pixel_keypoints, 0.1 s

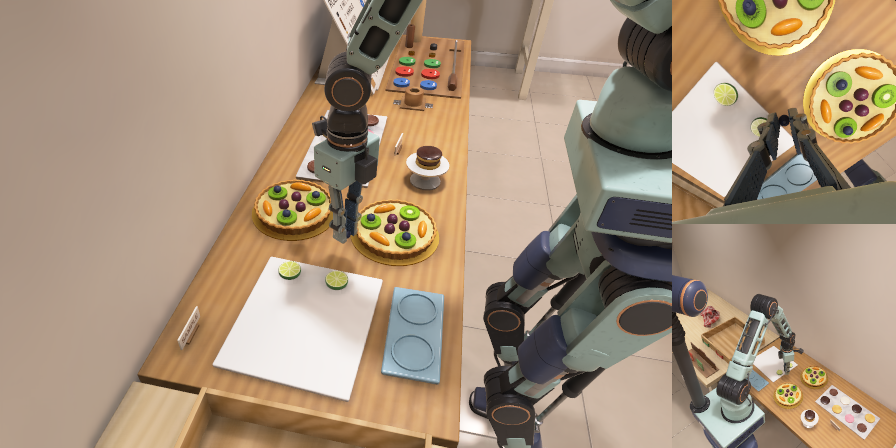R 17 7 897, 0 75 66, 67 -48 56, 17. Base. Camera 678, 1 -76 -65

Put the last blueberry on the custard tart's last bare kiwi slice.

R531408528523493528533482524 B500500500
